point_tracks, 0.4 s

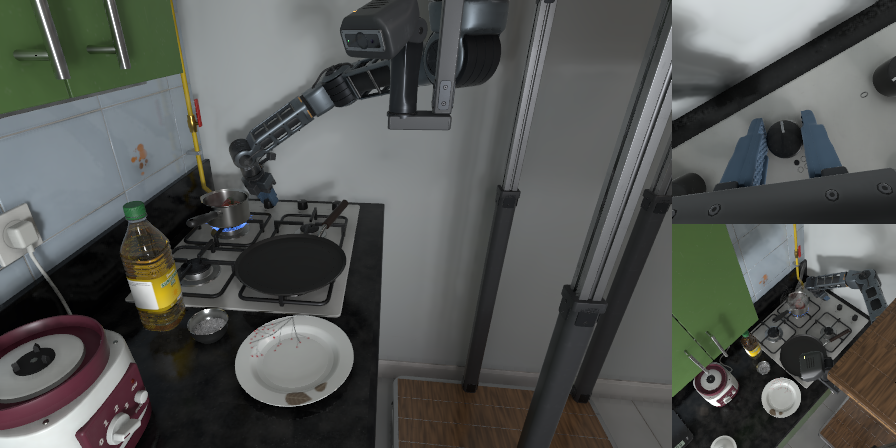R -232 -84 1339, 23 58 79, 89 20 -41, 35. Camera 1424, -2 -89 -46
0: (254.9, 175.5, 1.244)
1: (261.9, 197.3, 1.350)
2: (274.9, 200.1, 1.328)

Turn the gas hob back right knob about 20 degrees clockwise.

0: (254.6, 175.5, 1.244)
1: (262.7, 197.6, 1.348)
2: (273.5, 199.9, 1.329)
